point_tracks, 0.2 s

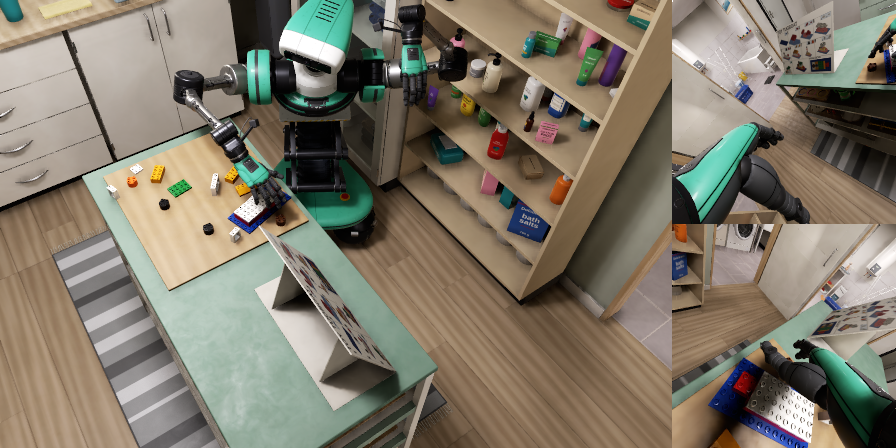R -229 -103 1793, 0 59 81, 78 51 -37, 42, tips 77 76 90, 23 136 104, 3 131 120, -16 104 121, -37 76 105. L 214 -414 1797, -1 64 77, -7 -77 63, 96, tips 15 12 123, 21 -106 124, 4 -106 125, -13 -107 122, -28 -104 102. Base. Camera 1412, 1 -63 -78
0: (256.3, 163.6, 1.696)
1: (253.4, 184.8, 1.805)
2: (268.2, 194.7, 1.782)
3: (0.077, 0.076, 0.090)
4: (0.023, 0.136, 0.104)
5: (0.003, 0.131, 0.120)
6: (-0.016, 0.104, 0.121)
7: (-0.037, 0.076, 0.105)
10: (408.4, 55.8, 1.704)
11: (401.6, 77.6, 1.834)
12: (407.1, 101.1, 1.760)
13: (0.015, 0.012, 0.123)
14: (0.021, -0.106, 0.124)
15: (0.004, -0.106, 0.125)
16: (-0.013, -0.107, 0.122)
17: (-0.028, -0.104, 0.102)
base: (0.000, 0.000, 0.000)

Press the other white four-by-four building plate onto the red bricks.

0: (256.3, 163.7, 1.696)
1: (255.2, 186.1, 1.802)
2: (266.3, 193.5, 1.785)
3: (0.058, 0.103, 0.073)
4: (0.026, 0.142, 0.098)
5: (0.004, 0.149, 0.107)
6: (-0.017, 0.139, 0.103)
7: (-0.041, 0.120, 0.088)
10: (408.5, 55.9, 1.704)
11: (401.6, 77.6, 1.834)
12: (407.1, 101.1, 1.761)
